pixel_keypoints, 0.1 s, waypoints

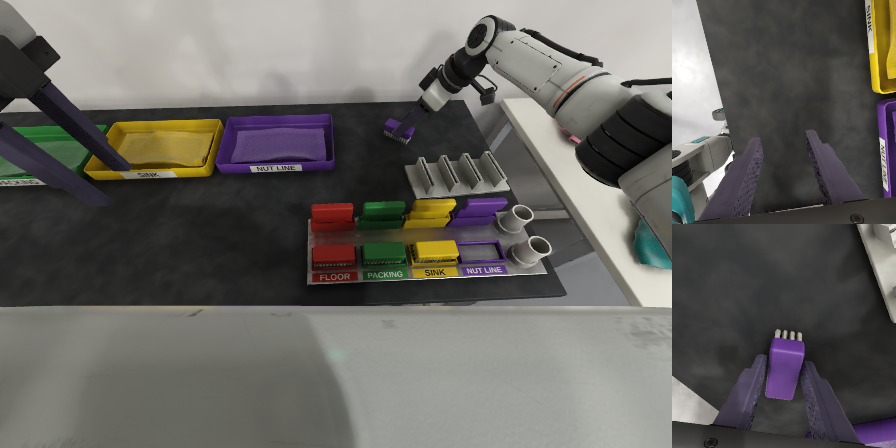R 184 -269 655, -36 24 90, -56 72 -41, 40. L -311 -60 316, 0 50 87, -1 -87 50, 50. Base. Head 0 60. Camera 465, 0 -50 -87

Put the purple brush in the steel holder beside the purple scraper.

R595309500566353487562359513 L159302500282404500258464499 B500500501 E497499
